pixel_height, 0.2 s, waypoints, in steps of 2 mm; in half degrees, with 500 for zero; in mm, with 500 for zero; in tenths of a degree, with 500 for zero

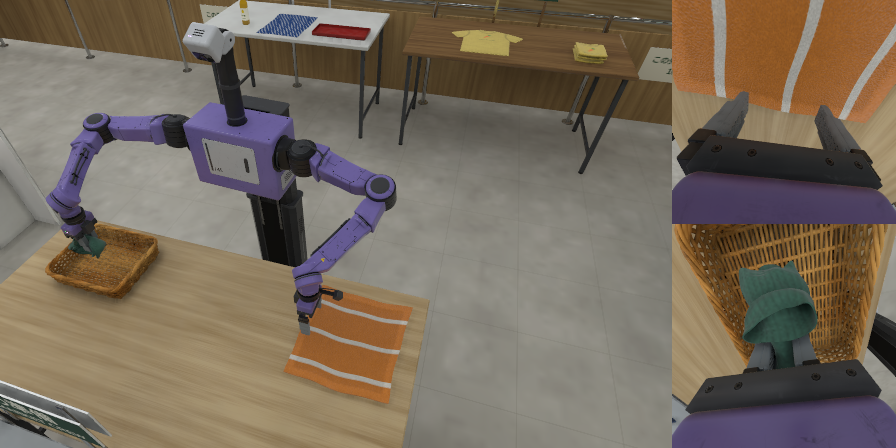R -872 1074 1013, 1 100 0, 32 0 95, 25. L -94 1151 758, 0 100 0, -31 0 -95, 94. Base. Camera 2010, -1 70 72, 100 1 0

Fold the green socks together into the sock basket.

R087243468500499501499 L311317430 B500500500
